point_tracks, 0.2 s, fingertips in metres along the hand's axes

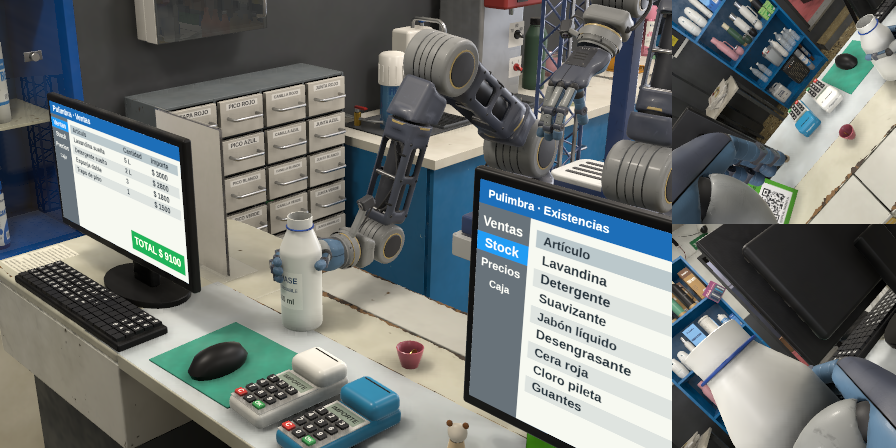R -58 64 1429, -13 28 -95, -99 -2 13, 50, tips 13 9 104, 17 72 105, 3 71 105, -11 70 102. L 340 -148 1355, 1 93 37, 73 -26 63, 81, tips 13 10 103, 18 -89 104, 3 -89 105, -11 -90 102. Camera 697, -1 -93 -37
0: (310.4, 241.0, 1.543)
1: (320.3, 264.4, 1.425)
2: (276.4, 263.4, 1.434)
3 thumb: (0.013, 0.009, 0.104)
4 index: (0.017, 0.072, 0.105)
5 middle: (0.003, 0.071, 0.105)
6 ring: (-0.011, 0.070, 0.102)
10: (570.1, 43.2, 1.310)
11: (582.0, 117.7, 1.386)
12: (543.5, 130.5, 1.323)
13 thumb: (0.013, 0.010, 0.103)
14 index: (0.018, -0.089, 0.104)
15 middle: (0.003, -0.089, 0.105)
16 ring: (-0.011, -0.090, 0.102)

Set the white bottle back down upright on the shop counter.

0: (310.7, 241.4, 1.544)
1: (321.5, 265.2, 1.425)
2: (275.9, 264.2, 1.435)
3 thumb: (0.014, 0.006, 0.104)
4 index: (0.018, 0.074, 0.105)
5 middle: (0.003, 0.073, 0.105)
6 ring: (-0.010, 0.072, 0.102)
